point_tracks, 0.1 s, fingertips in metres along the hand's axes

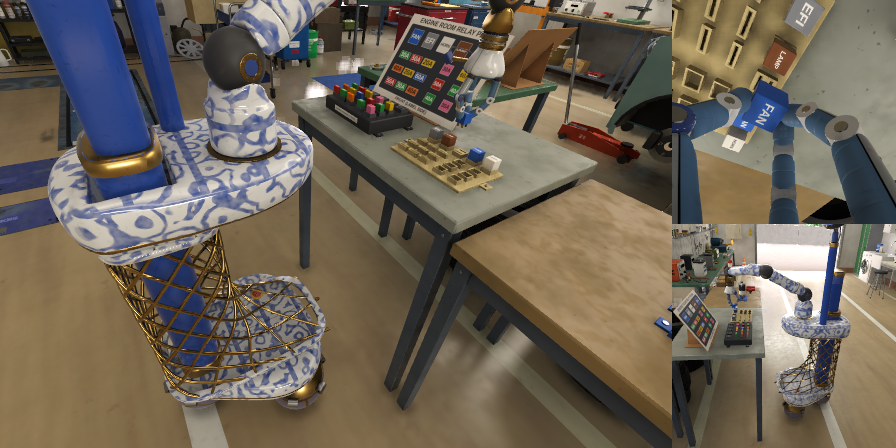R 349 -292 842, -6 77 63, 85 -29 44, 15, tips 0 -35 146, 5 2 146, -5 2 146. Base. Camera 1254, 7 -77 -63
0: (485.3, 60.5, 0.765)
1: (464.3, 111.6, 0.834)
2: (473.2, 109.8, 0.849)
3 thumb: (0.000, -0.035, 0.146)
4 index: (0.005, 0.002, 0.146)
5 middle: (-0.005, 0.002, 0.146)
base: (0.000, 0.000, 0.000)

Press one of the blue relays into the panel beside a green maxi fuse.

0: (470.0, 51.3, 0.791)
1: (448.7, 102.0, 0.856)
2: (461.3, 99.7, 0.878)
3 thumb: (0.000, -0.006, 0.135)
4 index: (-0.026, -0.015, 0.116)
5 middle: (0.027, -0.015, 0.116)
